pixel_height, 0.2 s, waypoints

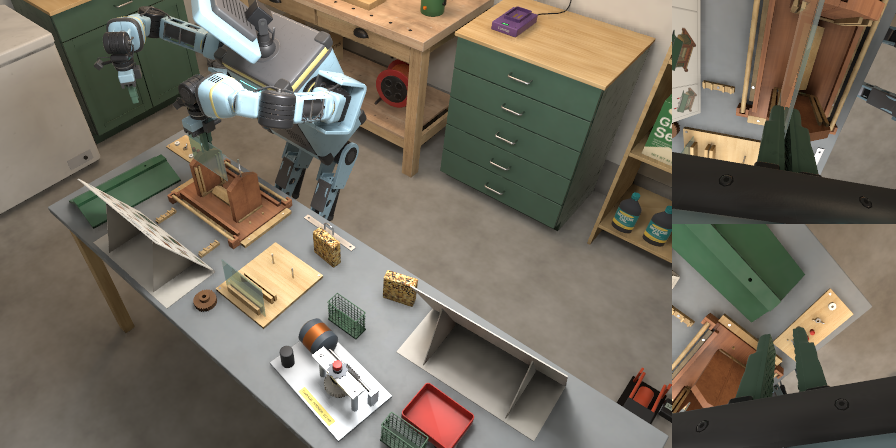R -737 1123 1732, 0 100 0, -26 0 97, 19. L -443 1140 1472, 0 100 0, 67 0 74, 2. Base. Camera 1440, -2 72 70, 100 3 0

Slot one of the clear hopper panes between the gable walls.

R134096317 L207146296500500500498 B500500500
